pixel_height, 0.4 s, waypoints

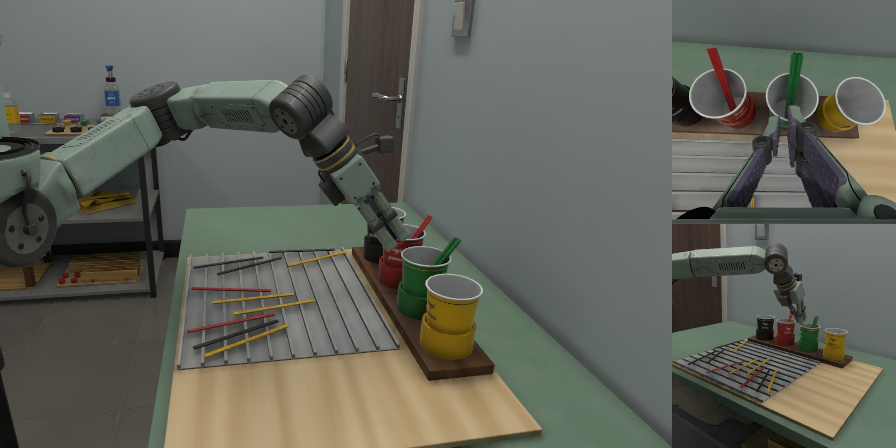R 100 295 765, 60 80 9, 24 -6 -97, 9. Base. Camera 455, 1 35 94, 100 -4 0

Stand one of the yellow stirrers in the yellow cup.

R340244130483496531504 B500500500
